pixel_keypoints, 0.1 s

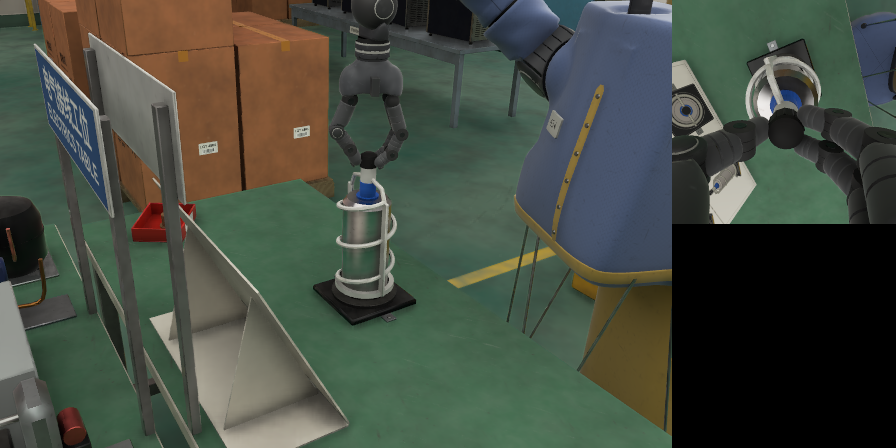R 59 -126 1194, -2 90 43, 99 -3 11, 21, tips 0 -23 175, 15 21 177, -15 20 176. Camera 720, 1 -90 -44

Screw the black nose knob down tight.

R534299503525394508539397498t500526487i500482493m500484493
